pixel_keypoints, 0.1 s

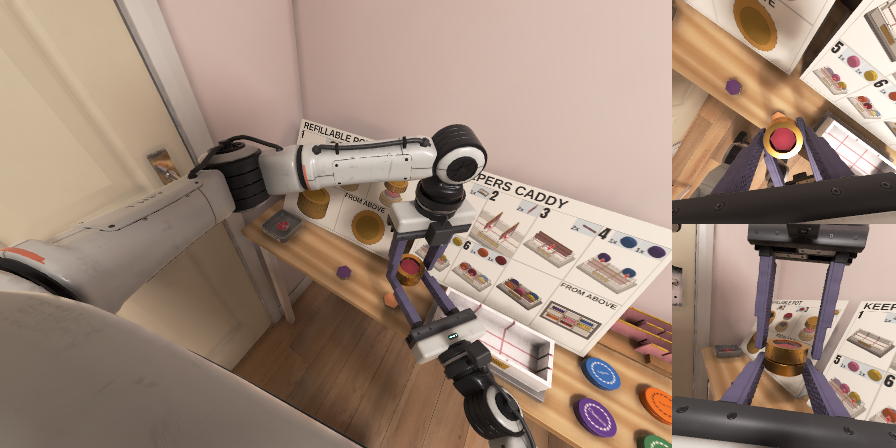R 152 106 539, -33 -69 65, 94 -24 23, 59. L 156 86 510, 0 69 73, 99 -12 12, 68. Base. Camera 592, 0 -69 -73

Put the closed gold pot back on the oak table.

R600648499555577502580564496 L588502500591551510554570489 B500500500
